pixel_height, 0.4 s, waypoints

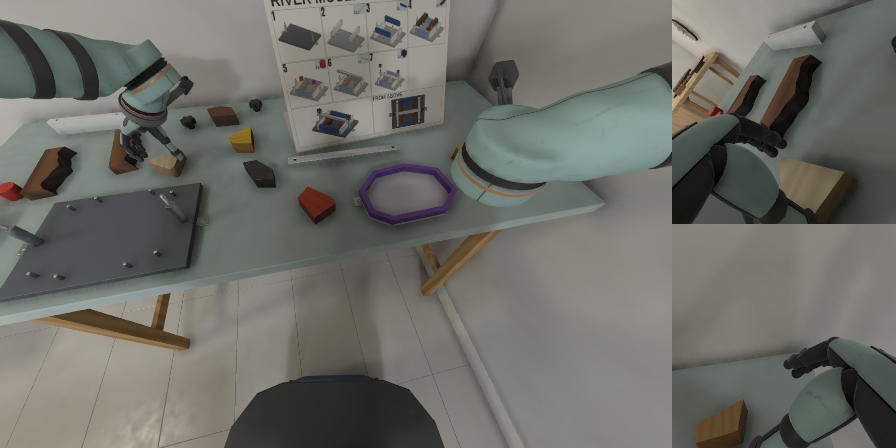R 275 224 303, 13 57 81, 99 0 -15, 81, tips 13 -10 103, 18 89 104, 3 90 105. L -388 332 413, -1 100 1, 100 1 -9, 77, tips 13 5 105, 18 -84 106, 3 -84 105. Base. Camera 367, 0 82 57, 100 -1 0

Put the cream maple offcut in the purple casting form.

R508147143t500500500i500500500m500500500 L162159025499500500499t500499500i500500500m500500500 B500500500
